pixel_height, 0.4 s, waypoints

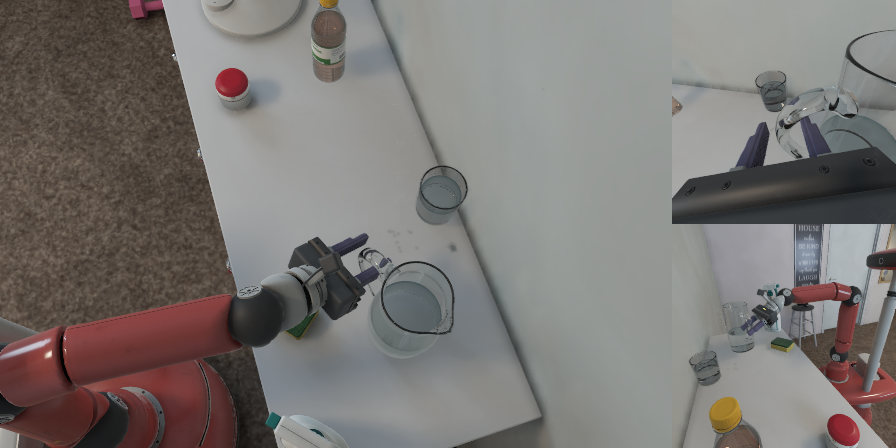R 62 868 277, 73 44 53, 63 -11 -77, 44. Camera 996, 1 94 35, 100 -1 0

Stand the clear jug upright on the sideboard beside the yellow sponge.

R367255128500500500500
